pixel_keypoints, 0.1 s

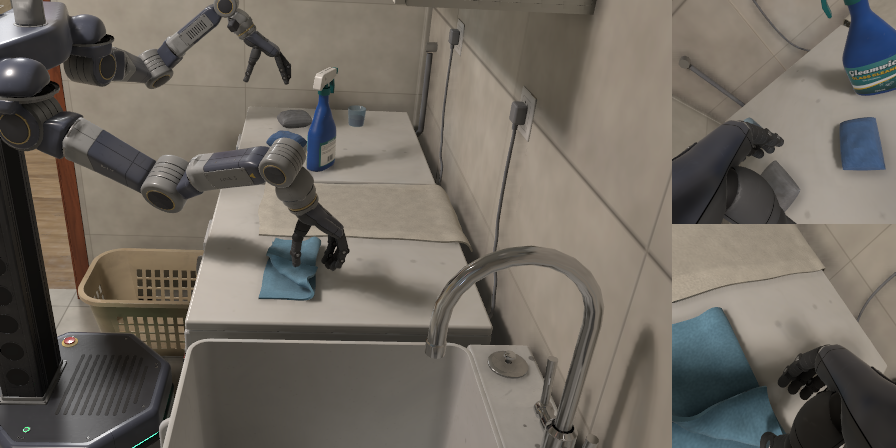R -47 71 1323, -22 90 38, 87 0 50, 51, tips 15 14 124, 21 80 126, 4 80 126, -12 80 122, -28 82 109. L -205 -426 1969, -5 88 47, -100 -3 -6, 96, tips 15 12 123, 21 -106 124, 4 -106 125, -13 -107 122, -28 -104 102. Camera 744, 5 -88 -47

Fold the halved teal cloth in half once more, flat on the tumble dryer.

R489473503463555503491554501t500501500i501499500m500500500r500499500l501500500 L430222500410282500450284500
